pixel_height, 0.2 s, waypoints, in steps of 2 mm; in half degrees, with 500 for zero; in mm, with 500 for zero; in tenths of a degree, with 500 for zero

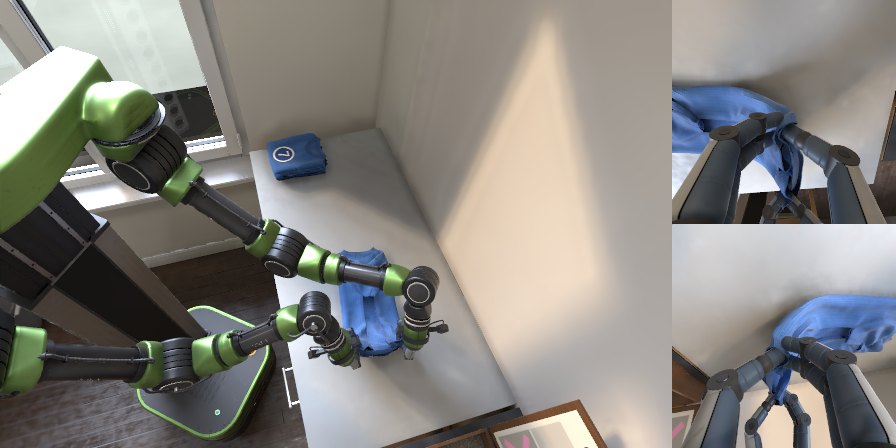R 57 1003 273, 35 91 21, -30 -11 95, 0, tips 0 -7 142, 12 6 144, -12 5 145. L 188 1002 288, -5 100 3, 0 3 -100, 0, tips 0 5 142, 12 -8 145, -12 -9 145. Base. Camera 1925, 0 83 56, 100 -1 0

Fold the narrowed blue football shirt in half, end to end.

R354348461500500501500t500503498i500498499m500497498 L403343461500500500500t500486493i500513495m500513495 B482530499
